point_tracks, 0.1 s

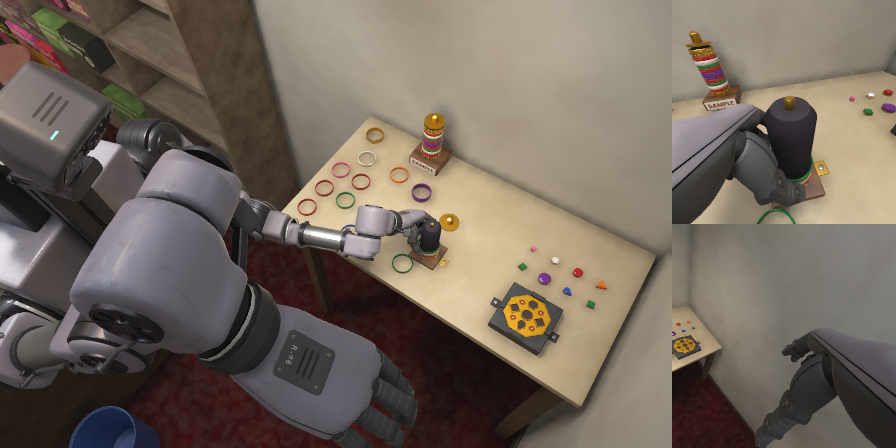R 5 147 449, 9 52 85, 94 25 -25, 96, tips 15 -12 123, 26 105 124, 5 106 125, -16 106 122, -40 102 103. L 245 47 1309, 48 67 56, -52 73 -44, 42, tips 15 -7 124, 24 -84 126, 5 -45 63, -12 -43 56, -28 -41 51. Base. Camera 1222, -9 -52 -85
0: (327.0, 341.1, 0.346)
1: (283.9, 361.0, 0.463)
2: (401.4, 401.9, 0.434)
3: (0.015, -0.012, 0.123)
4: (0.026, 0.105, 0.124)
5: (0.005, 0.106, 0.125)
6: (-0.016, 0.106, 0.122)
7: (-0.040, 0.102, 0.103)
10: (407.8, 209.6, 1.242)
11: (420.4, 248.9, 1.296)
12: (430.5, 231.6, 1.323)
13: (0.015, -0.007, 0.124)
14: (0.024, -0.084, 0.126)
15: (0.005, -0.045, 0.063)
16: (-0.012, -0.043, 0.056)
17: (-0.028, -0.041, 0.051)
base: (0.000, 0.000, 0.000)

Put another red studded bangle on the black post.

10: (407.8, 209.6, 1.242)
11: (420.2, 249.2, 1.295)
12: (430.6, 231.3, 1.323)
13: (0.015, -0.006, 0.124)
14: (0.024, -0.086, 0.126)
15: (0.005, -0.045, 0.069)
16: (-0.012, -0.042, 0.061)
17: (-0.028, -0.040, 0.055)
